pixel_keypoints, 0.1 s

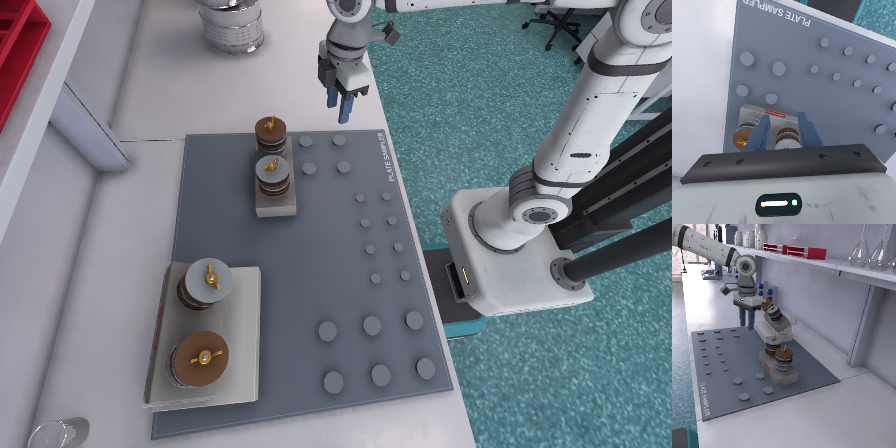R 4 -241 635, -10 45 89, 48 80 -35, 40. Base. Camera 710, 10 -45 -89

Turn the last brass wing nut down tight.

done
